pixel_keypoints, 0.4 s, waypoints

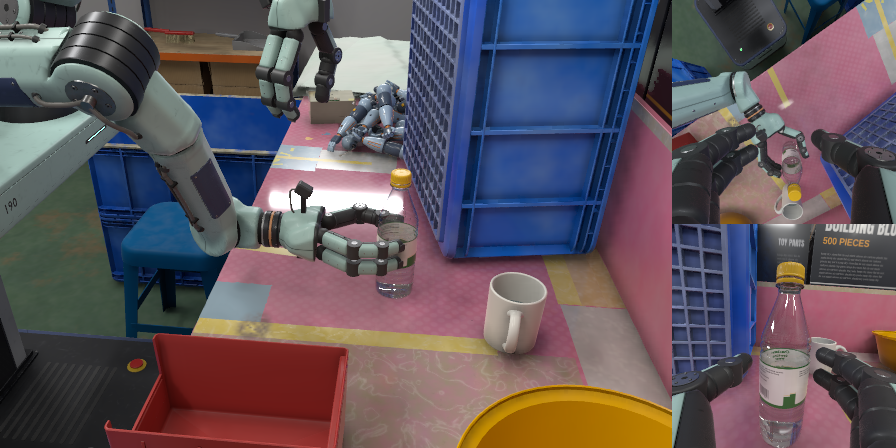R 88 21 990, 99 7 -9, -11 49 -86, 81, tips 0 -53 176, 15 51 178, -15 51 178. L -50 -197 968, -1 87 50, 59 -40 70, 70, tips 0 47 176, 15 -46 178, -15 -46 178. Camera 613, 1 -87 -50

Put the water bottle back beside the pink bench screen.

R464509502539488511535547492t500487500i500513500m500513500 L466194500486300502448323498t500500500i500500500m500500500
